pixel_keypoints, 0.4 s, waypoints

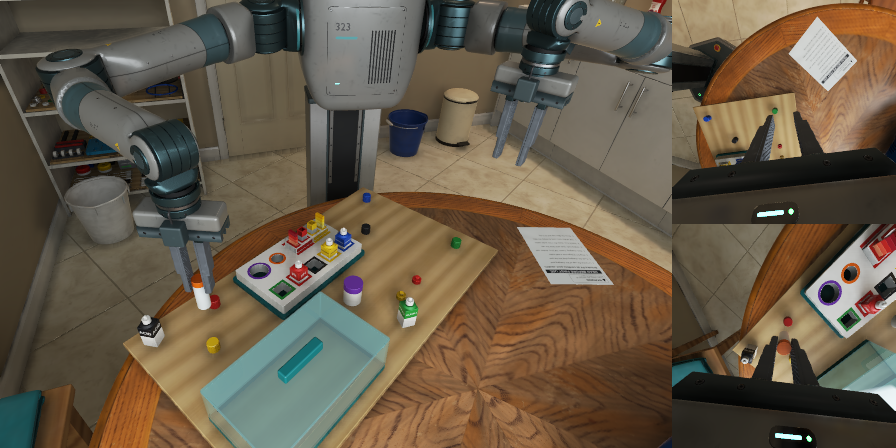R -240 104 702, -3 79 61, 100 7 -4, 24. L 348 -139 803, -3 79 62, 76 42 -50, 36. Camera 1382, 3 -79 -61

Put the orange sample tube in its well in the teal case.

R411449601409527589427527594 L691308500
